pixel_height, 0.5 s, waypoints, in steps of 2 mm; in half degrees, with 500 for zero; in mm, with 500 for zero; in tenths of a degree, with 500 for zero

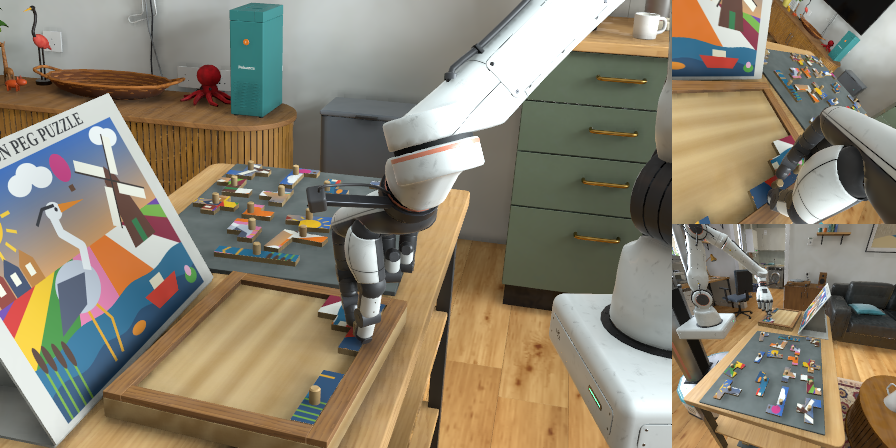R 43 485 919, 0 100 0, -28 0 96, 5, tips 21 47 177, 22 84 178, 9 62 97, -14 58 85, -31 58 77. Base. Camera 1301, 1 37 93, 100 -3 0

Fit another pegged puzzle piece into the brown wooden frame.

R358311412500500500499t500501500i499500500m500500505r500499505l500499503
